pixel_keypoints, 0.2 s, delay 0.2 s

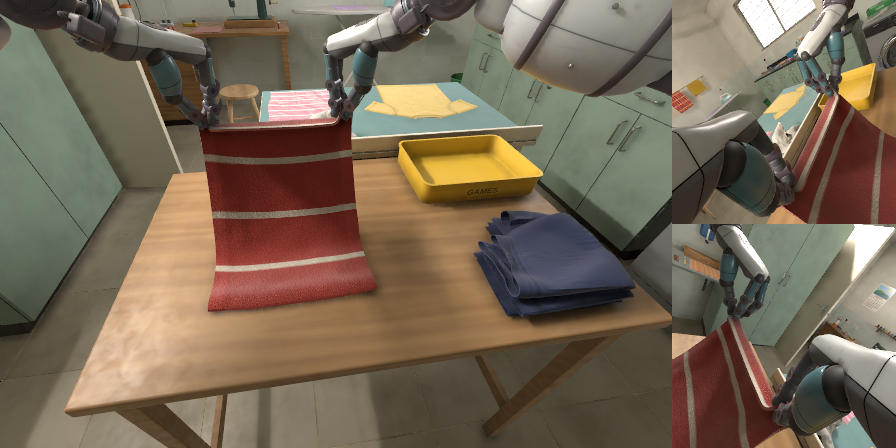R 10 -219 569, -17 65 74, -79 -54 29, 0, tips 21 47 154, 31 63 155, 4 59 153. L -228 -193 537, 12 62 78, -58 68 -45, 0, tips 18 -44 153, 30 -61 154, 7 -63 155. Base. Head -10 42. Camera 464, 0 -74 -67

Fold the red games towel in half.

R514235570506335560498329560t505539482i497474487m503490494 L344242577371347563380339562t507461483i498525487m500513492 B500500500 E500500
